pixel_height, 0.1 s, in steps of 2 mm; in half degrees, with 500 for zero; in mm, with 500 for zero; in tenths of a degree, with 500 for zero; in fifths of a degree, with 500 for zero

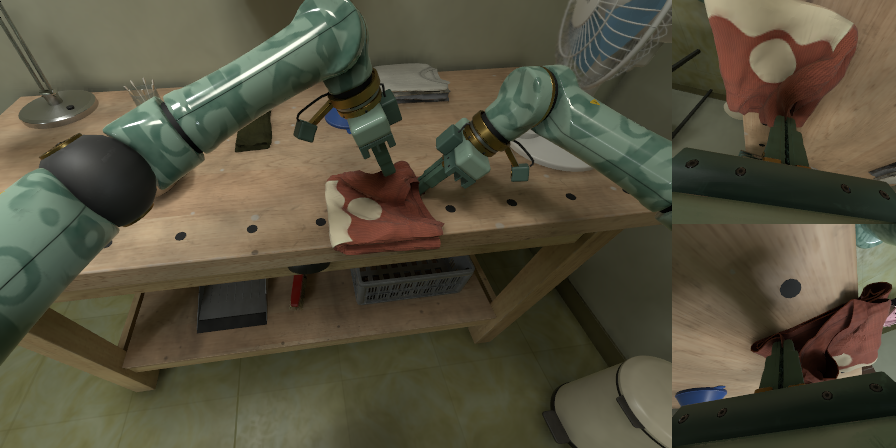R 156 371 404, -54 84 8, -20 -3 -98, 2. L 84 311 385, 42 91 3, -13 3 99, 2. Base. Head 0 50. Camera 1279, 0 77 64, 100 0 0

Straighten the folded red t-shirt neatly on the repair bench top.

R420185453500500500498 L386165484500500500498
